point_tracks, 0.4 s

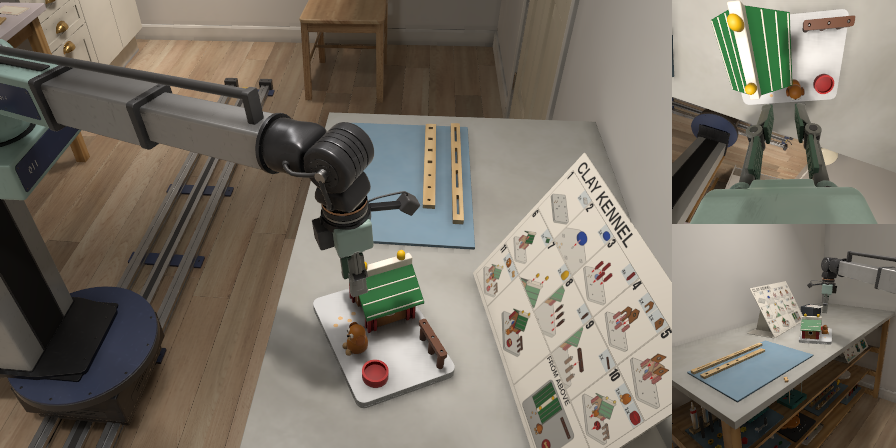R 27 82 919, 10 73 67, 31 62 -72, 28. Camera 826, -4 -75 -66
0: (345.8, 218.9, 0.839)
1: (347.8, 266.1, 0.937)
2: (358.3, 287.4, 0.902)

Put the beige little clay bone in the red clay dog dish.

0: (335.9, 163.3, 0.928)
1: (341.3, 211.1, 1.027)
2: (343.2, 230.0, 0.992)
